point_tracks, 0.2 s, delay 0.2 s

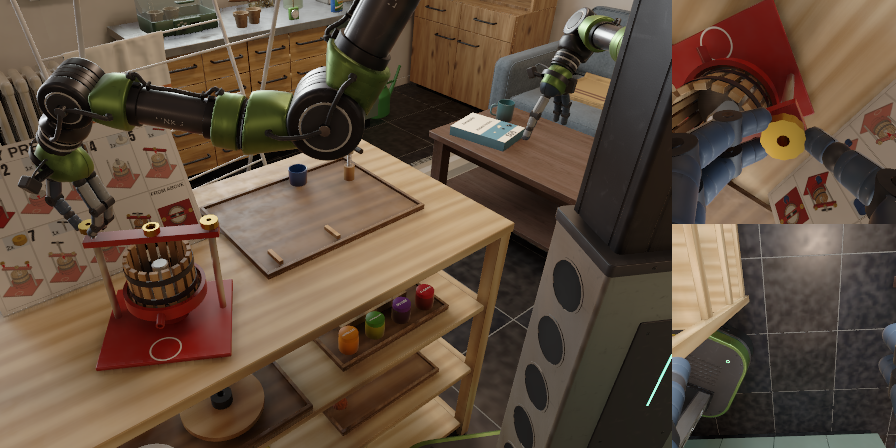R 518 -244 1353, -2 80 60, 77 -37 52, 126, tips 0 -75 146, 12 74 147, -12 74 147. L -405 -1 886, 7 83 55, -94 -13 31, 21, tips 0 21 145, 12 -17 146, -12 -17 147. Base. Camera 718, 0 -83 -56
0: (556.4, 78.5, 1.280)
1: (526.2, 133.1, 1.314)
2: (559.7, 116.9, 1.391)
3: (0.000, -0.075, 0.146)
4: (0.012, 0.074, 0.147)
5: (-0.012, 0.074, 0.147)
10: (60.3, 156.2, 0.819)
11: (76.2, 220.8, 0.892)
12: (96.3, 224.0, 0.879)
13: (0.000, 0.021, 0.145)
14: (0.012, -0.017, 0.146)
15: (-0.012, -0.017, 0.147)
base: (0.000, 0.000, 0.000)

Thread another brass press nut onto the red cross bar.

0: (556.7, 78.5, 1.280)
1: (526.4, 133.1, 1.314)
2: (559.9, 116.9, 1.391)
10: (63.1, 158.6, 0.825)
11: (83.8, 222.9, 0.896)
12: (92.5, 227.3, 0.882)
13: (0.000, 0.009, 0.141)
14: (0.012, -0.008, 0.143)
15: (-0.012, -0.006, 0.143)
